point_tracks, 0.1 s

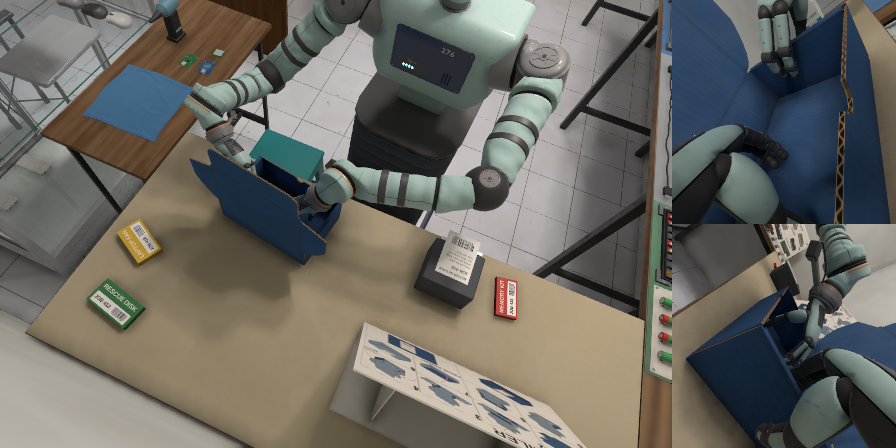R -228 -98 1003, -10 78 62, 79 44 -42, 32, tips 12 18 104, 18 62 105, 3 62 105. L -103 -10 1006, -10 44 89, 97 -14 18, 66, tips 12 1 104, 18 -78 105, 3 -77 104. Base. Camera 905, 9 -46 -88
0: (239.2, 138.3, 0.928)
1: (234.0, 178.7, 1.013)
2: (248.9, 187.2, 0.992)
3: (0.012, 0.018, 0.104)
4: (0.018, 0.062, 0.105)
5: (0.003, 0.062, 0.105)
10: (293.7, 194.4, 0.899)
11: (310.4, 216.4, 1.014)
12: (275.4, 221.5, 0.998)
13: (0.012, 0.001, 0.104)
14: (0.018, -0.078, 0.105)
15: (0.003, -0.077, 0.104)
base: (0.000, 0.000, 0.000)

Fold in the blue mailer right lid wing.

0: (234.1, 131.2, 0.887)
1: (228.1, 166.6, 0.990)
2: (250.2, 183.3, 0.954)
3: (0.012, 0.000, 0.104)
4: (0.017, 0.079, 0.105)
5: (0.003, 0.078, 0.105)
10: (294.2, 197.6, 0.909)
11: (310.6, 218.8, 1.024)
12: (276.7, 223.8, 1.009)
13: (0.013, -0.001, 0.105)
15: (0.004, -0.078, 0.105)
